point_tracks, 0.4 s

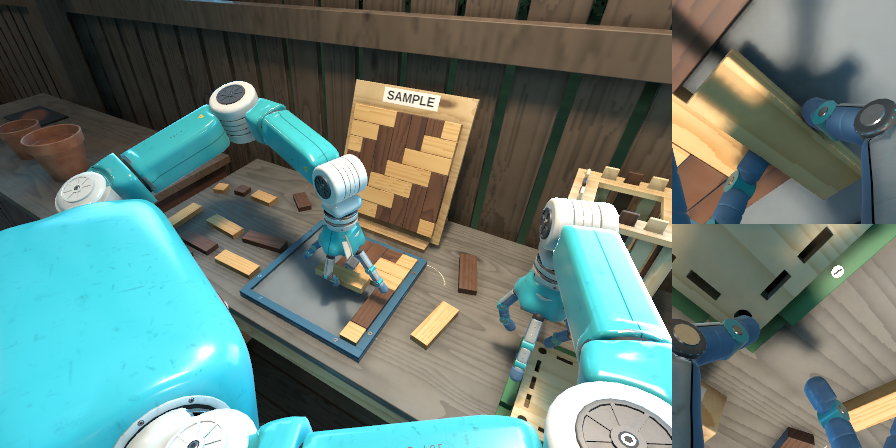R 308 173 608, 4 79 61, -82 -32 47, 42, tips 0 -28 124, 96 0 108, 0 28 123, -94 0 111. L 13 97 755, 3 79 61, -56 52 -65, 32, tips 0 23 123, 91 0 113, 0 -22 123, -88 0 115. Base. Camera 588, -4 -80 -60
0: (552.4, 278.6, 0.535)
1: (550.4, 340.9, 0.594)
2: (508.9, 323.1, 0.623)
3: (0.000, -0.028, 0.124)
4: (0.096, 0.000, 0.108)
5: (0.000, 0.028, 0.123)
6: (-0.094, 0.000, 0.111)
10: (340.2, 223.9, 0.682)
11: (334.3, 280.3, 0.738)
12: (348.8, 264.4, 0.772)
13: (0.000, 0.023, 0.123)
14: (0.091, 0.000, 0.113)
15: (0.000, -0.022, 0.123)
16: (-0.088, 0.000, 0.115)
base: (0.000, 0.000, 0.000)

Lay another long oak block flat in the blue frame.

0: (552.4, 278.5, 0.535)
1: (550.3, 340.7, 0.594)
2: (509.0, 323.0, 0.623)
4: (0.095, 0.000, 0.109)
5: (0.000, 0.027, 0.123)
6: (-0.097, 0.000, 0.108)
10: (341.2, 225.2, 0.680)
11: (337.7, 279.3, 0.740)
12: (348.0, 267.9, 0.764)
13: (0.000, 0.018, 0.122)
15: (0.000, -0.016, 0.121)
16: (-0.089, 0.000, 0.115)
